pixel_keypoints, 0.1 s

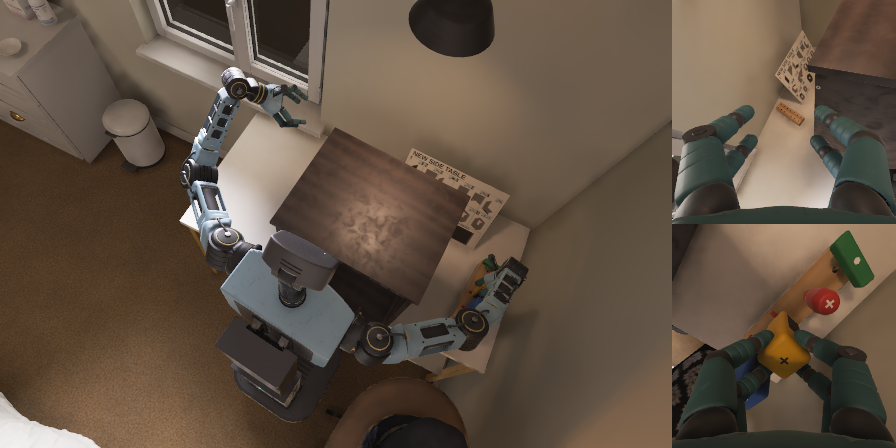R 546 232 1583, -6 39 92, 97 -19 15, 19, tips 19 -17 130, 19 18 130, -19 17 130, -19 -16 130. L -113 -348 1345, 73 17 66, -6 98 -18, 62, tips 19 39 131, 19 -39 131, -19 -39 131, -19 39 131. Base. Camera 2448, 8 -40 -91

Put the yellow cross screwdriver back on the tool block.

R662581499646595500652593498t498535480i503451453m503451452r503548453 L430309500t500501500i500500500m500500500r500500500 B500500500
